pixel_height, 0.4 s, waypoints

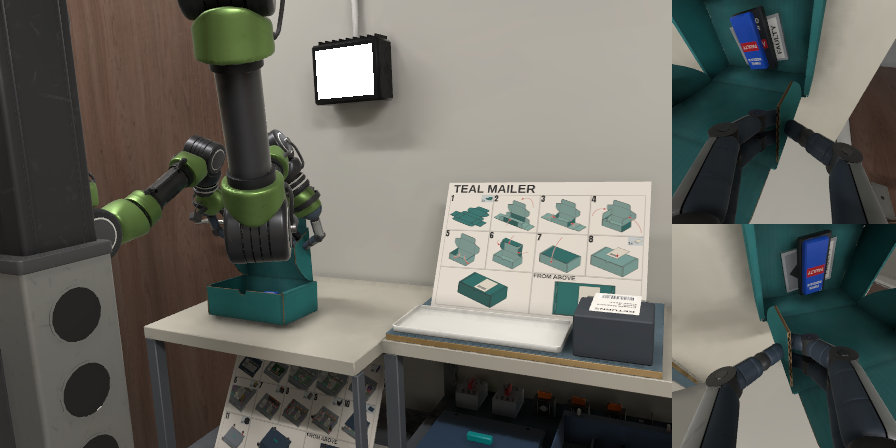R -91 253 1290, -6 88 47, -88 -27 39, 0, tips 0 -8 142, 12 7 144, -12 7 143. L -258 252 1387, 44 88 18, -77 27 57, 0, tips 0 8 141, 12 -8 144, -12 -7 143. Base. Camera 418, -1 16 99, 100 6 0

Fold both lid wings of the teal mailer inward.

R293259135533498484500t500510495i500491496m500493497 L229254136531503479500t500490496i500509496m500505497 B500500500
